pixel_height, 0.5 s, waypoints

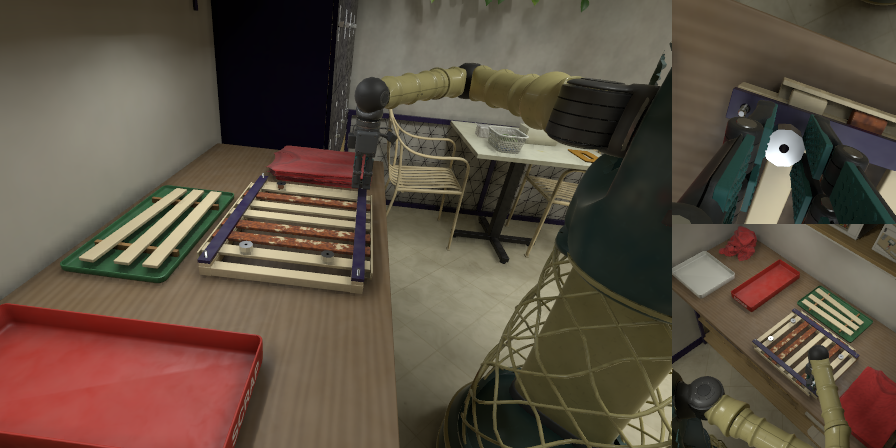R 103 378 939, 0 100 1, -5 1 -100, 23. Base. Camera 457, 4 49 87, 100 -8 0

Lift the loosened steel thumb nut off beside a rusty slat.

R341184062500542501495 B500500500
